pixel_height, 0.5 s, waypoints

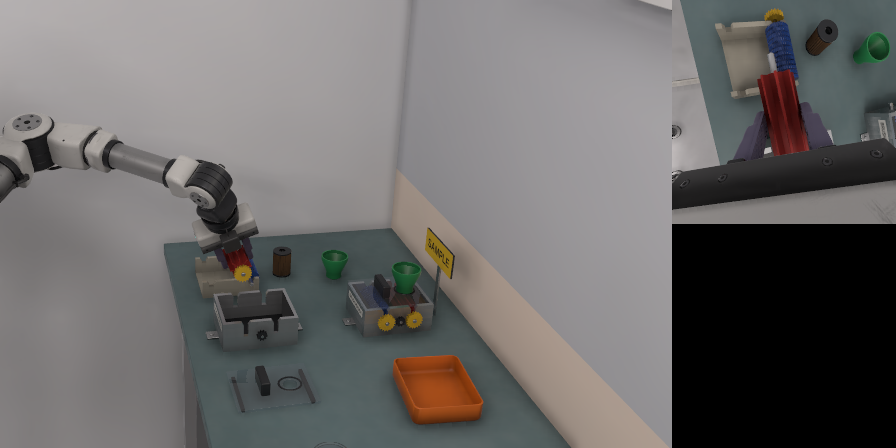R -152 743 1481, 17 86 49, 91 -33 26, 41. Base. Camera 856, 2 41 91, 100 -6 0

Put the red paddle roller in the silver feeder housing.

R267281106500500500485 B500500500
